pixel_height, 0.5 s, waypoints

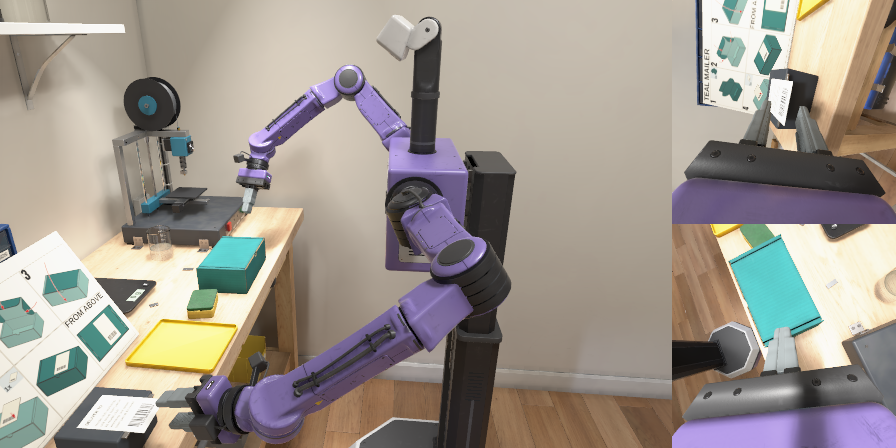R -278 505 1385, -21 82 -54, -93 0 36, 0. L -272 572 614, -88 33 35, 34 94 -3, 36. Base. Camera 670, 0 37 93, 100 1 0

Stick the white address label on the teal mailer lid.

R246208164 L152408090500500500464 B500500500
